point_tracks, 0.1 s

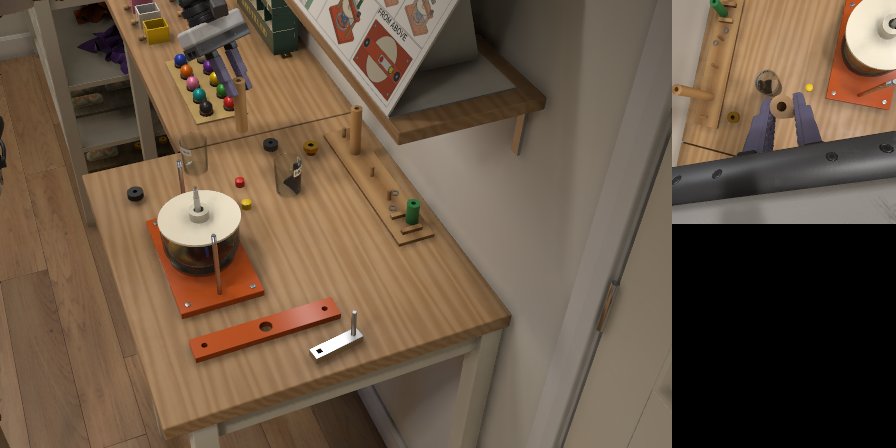R -169 -237 1470, 40 88 26, -70 48 -53, 21. Base. Camera 1028, 2 -74 -67
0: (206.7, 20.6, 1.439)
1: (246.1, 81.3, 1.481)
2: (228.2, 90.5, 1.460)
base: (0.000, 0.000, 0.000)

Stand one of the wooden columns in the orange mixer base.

0: (186.5, 22.5, 1.400)
1: (220.7, 88.6, 1.433)
2: (210.8, 92.9, 1.422)
